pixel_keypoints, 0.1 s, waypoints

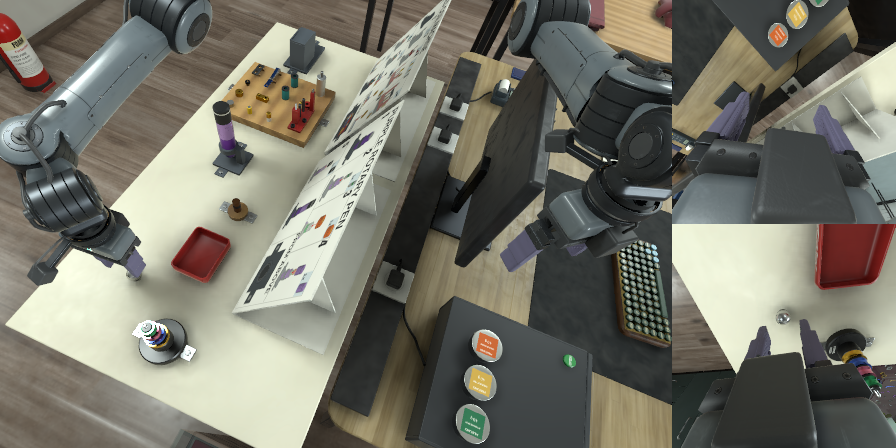R -385 71 681, -11 50 86, 95 32 -6, 44. L 286 37 516, -11 50 86, -95 19 -24, 94. Base. Camera 1610, 11 -50 -86

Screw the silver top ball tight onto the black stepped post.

R264514520276551517307568517 L769468497671552498739527498 B500500500
